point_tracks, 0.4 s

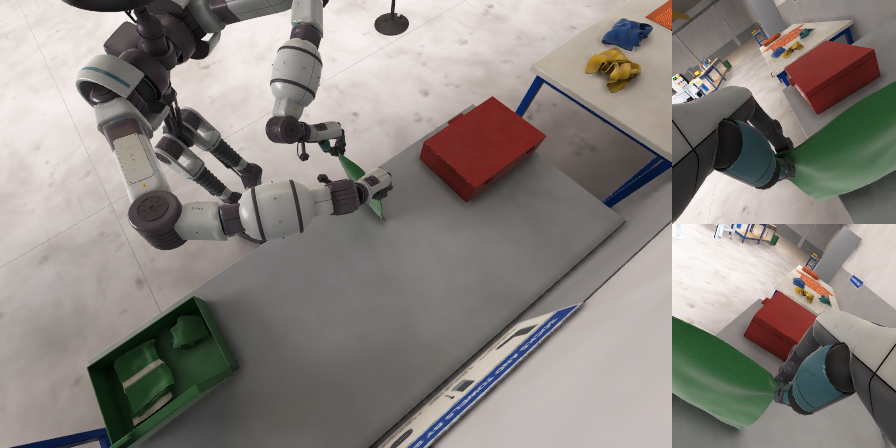R 134 -101 1049, 21 27 94, 75 -66 2, 0, tips 21 50 153, 28 67 156, 6 53 151. L 5 -265 1153, 27 33 91, -80 60 2, 0, tips 23 -50 154, 33 -66 156, 5 -58 153. Base. Camera 1988, -7 -42 -90
0: (372.3, 177.5, 0.936)
1: (373.7, 194.1, 1.049)
2: (378.3, 190.1, 1.049)
3: (0.021, 0.050, 0.153)
4: (0.028, 0.067, 0.156)
5: (0.006, 0.053, 0.151)
10: (326.7, 130.0, 1.045)
11: (334.2, 151.3, 1.153)
12: (338.7, 147.9, 1.153)
13: (0.023, -0.050, 0.154)
14: (0.033, -0.066, 0.156)
15: (0.005, -0.058, 0.153)
base: (0.000, 0.000, 0.000)

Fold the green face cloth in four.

0: (363.1, 185.8, 0.939)
1: (366.0, 201.0, 1.052)
2: (370.5, 196.9, 1.053)
3: (0.026, 0.082, 0.139)
4: (0.029, 0.041, 0.144)
5: (0.007, 0.050, 0.148)
10: (318.9, 137.1, 1.048)
11: (327.7, 157.3, 1.157)
12: (332.1, 154.0, 1.156)
13: (0.026, -0.084, 0.138)
14: (0.028, -0.042, 0.145)
15: (0.007, -0.050, 0.148)
